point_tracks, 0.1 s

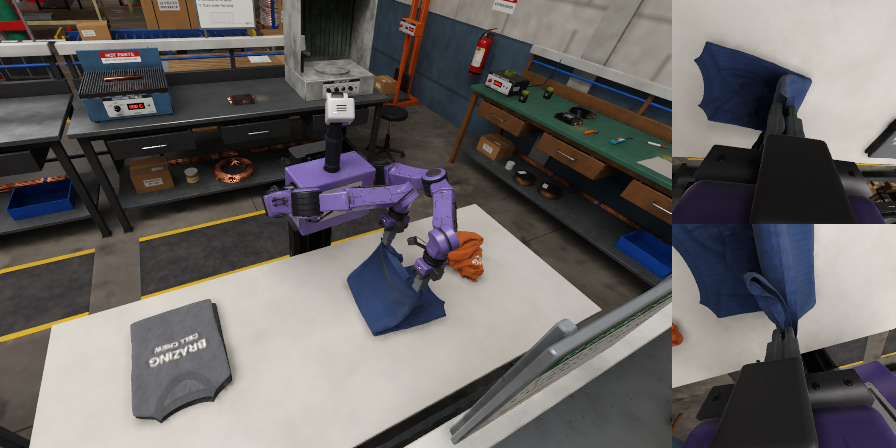R 192 62 1196, -18 76 63, -91 12 -40, 5. L 272 204 1049, -18 76 62, -86 18 -47, 8. Base. Camera 1909, 7 -74 -67
0: (395.6, 214.8, 1.120)
1: (388.9, 239.0, 1.201)
2: (383.3, 240.0, 1.191)
10: (431.3, 259.8, 0.974)
11: (414.6, 286.2, 1.042)
12: (420.8, 283.9, 1.055)
base: (0.000, 0.000, 0.000)

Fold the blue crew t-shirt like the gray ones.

0: (398.7, 220.3, 1.150)
1: (392.2, 243.6, 1.230)
2: (387.8, 244.5, 1.223)
10: (434.9, 264.9, 1.004)
11: (418.8, 290.0, 1.073)
12: (424.7, 287.8, 1.086)
